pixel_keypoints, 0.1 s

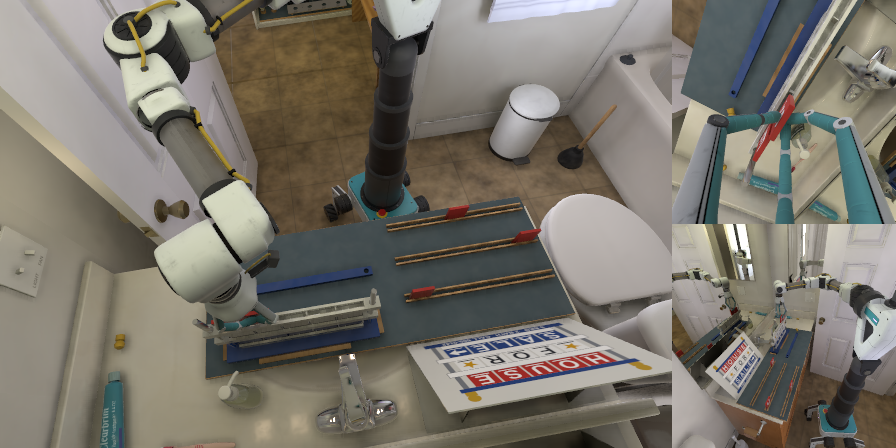R -155 178 688, 4 45 89, 16 88 -45, 3, tips 0 -11 198, 5 5 197, -4 5 197. Base. Camera 945, -5 -47 -88

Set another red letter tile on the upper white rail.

R402614507420625509421648506t500515495i487490493m513489493
